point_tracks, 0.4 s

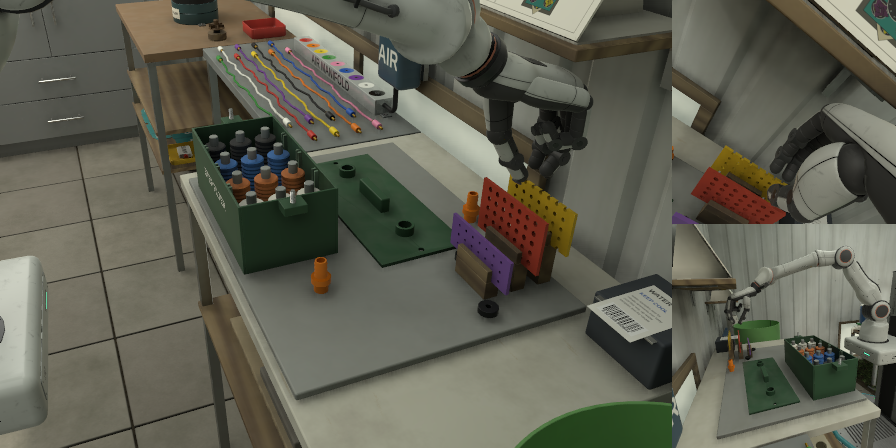R 265 -81 897, 19 79 59, 90 -38 21, 13, tips 21 49 177, 33 83 178, 9 84 178, -14 57 94, -31 55 84. Base. Camera 612, 0 -85 -52
0: (528.1, 83.5, 0.827)
1: (519.6, 168.2, 0.893)
2: (540.1, 159.5, 0.900)
3: (0.021, 0.049, 0.177)
4: (0.033, 0.083, 0.178)
5: (0.009, 0.084, 0.178)
6: (-0.014, 0.057, 0.094)
7: (-0.031, 0.055, 0.084)
base: (0.000, 0.000, 0.000)

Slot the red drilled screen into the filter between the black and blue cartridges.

0: (526.0, 94.4, 0.834)
1: (517.5, 177.6, 0.901)
2: (537.8, 168.8, 0.908)
3: (0.021, 0.049, 0.176)
4: (0.033, 0.084, 0.178)
7: (-0.030, 0.055, 0.085)
